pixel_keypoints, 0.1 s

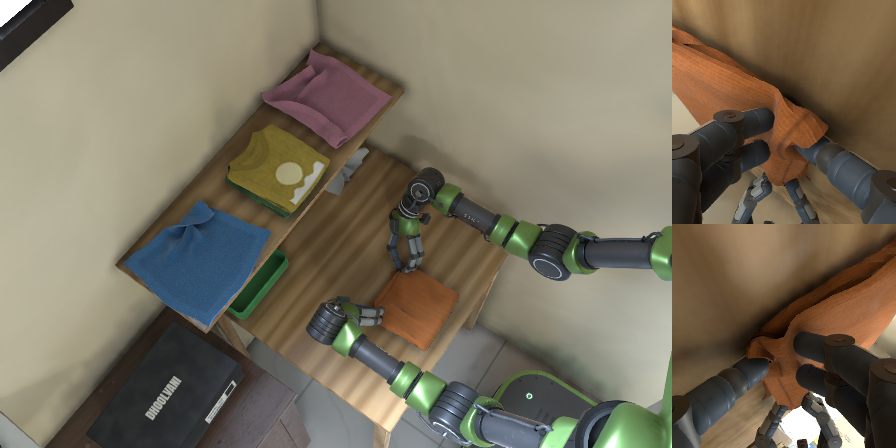R 179 109 1791, 2 96 27, 66 19 -73, 16, tips 0 -18 146, 12 14 147, -12 14 147. L 96 223 1741, 73 6 68, -66 -19 73, 13, tips 0 15 146, 12 -14 147, -12 -15 147. Base. Camera 2493, -4 -44 -90

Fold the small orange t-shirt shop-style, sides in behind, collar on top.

R566495501562558499570562503t500505500i500495500m500495500 L502632501533628499539631503t500494500i500506500m500505500 B500500500
